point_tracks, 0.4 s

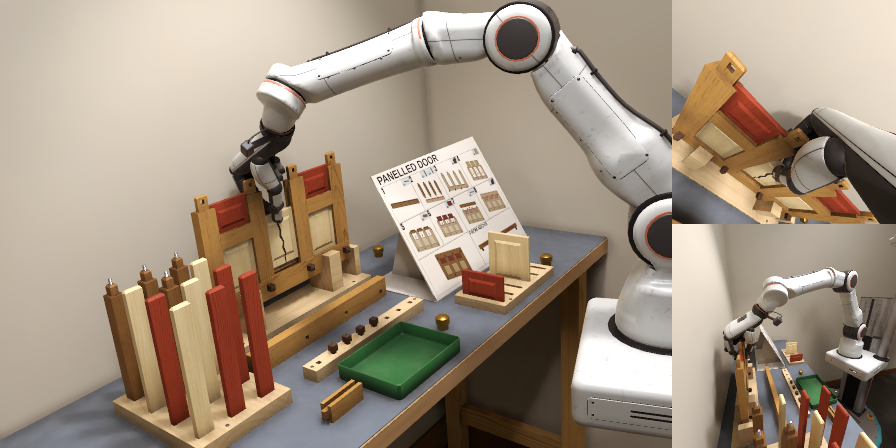R -133 -22 1365, 27 84 47, -76 -12 64, 3, tips 21 54 177, 34 77 178, 9 77 178, -14 58 81, -31 59 73. Base. Camera 610, -11 -95 -30
0: (251.0, 160.9, 1.308)
1: (274.0, 213.1, 1.357)
2: (266.5, 211.9, 1.372)
3: (0.021, 0.054, 0.177)
4: (0.034, 0.077, 0.178)
5: (0.009, 0.077, 0.178)
6: (-0.014, 0.058, 0.081)
7: (-0.031, 0.059, 0.073)
base: (0.000, 0.000, 0.000)

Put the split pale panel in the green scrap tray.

0: (245.1, 121.0, 1.283)
1: (268.3, 175.5, 1.333)
2: (261.5, 174.8, 1.346)
3: (0.023, 0.074, 0.170)
4: (0.032, 0.068, 0.174)
5: (0.008, 0.069, 0.174)
6: (-0.015, 0.062, 0.079)
7: (-0.031, 0.060, 0.072)
